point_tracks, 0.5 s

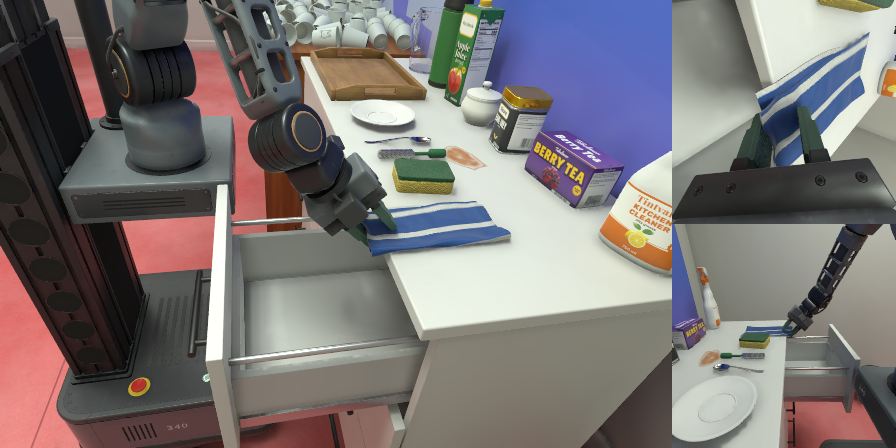R 57 2 586, 61 55 57, 77 -59 -26, 31. Camera 1158, 7 -80 -60
0: (322.3, 173.7, 0.518)
1: (360.5, 234.6, 0.593)
2: (388.2, 214.0, 0.580)

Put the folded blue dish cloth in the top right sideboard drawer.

0: (319.0, 169.8, 0.513)
1: (364.2, 226.9, 0.586)
2: (379.1, 215.9, 0.579)
